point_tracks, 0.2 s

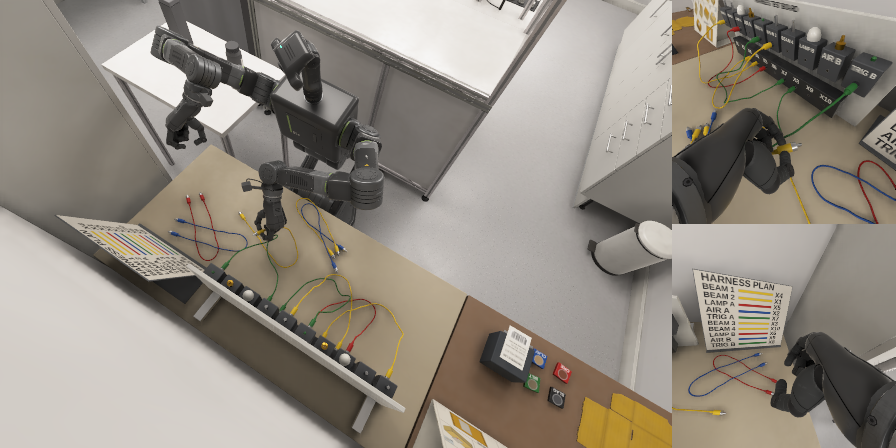R -434 -230 944, 2 65 76, -91 33 -26, 13, tips 17 27 106, 17 66 108, 6 44 74, -10 40 66, -21 39 59. L -257 33 1069, -57 54 62, -55 -81 21, 2, tips 17 -34 106, 19 -57 108, 7 -45 63, -10 -43 55, -22 -42 51. Base. Camera 1105, 9 -44 -89
0: (173.8, 109.2, 0.853)
1: (195.8, 144.8, 0.948)
2: (184.6, 147.7, 0.940)
3: (0.017, 0.027, 0.106)
4: (0.017, 0.066, 0.108)
5: (0.006, 0.044, 0.074)
6: (-0.010, 0.040, 0.066)
7: (-0.021, 0.039, 0.059)
10: (275.2, 212.7, 0.994)
11: (257.8, 230.0, 1.071)
12: (261.0, 235.2, 1.067)
13: (0.017, -0.034, 0.106)
14: (0.019, -0.057, 0.108)
15: (0.007, -0.045, 0.063)
16: (-0.010, -0.043, 0.055)
17: (-0.022, -0.042, 0.051)
base: (0.000, 0.000, 0.000)

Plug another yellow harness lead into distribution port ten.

0: (173.8, 109.3, 0.853)
1: (195.8, 144.9, 0.948)
2: (184.7, 147.7, 0.940)
10: (274.9, 216.0, 0.985)
11: (258.3, 236.2, 1.057)
12: (262.3, 240.5, 1.055)
13: (0.020, -0.052, 0.096)
14: (0.022, -0.039, 0.095)
17: (-0.022, -0.042, 0.050)
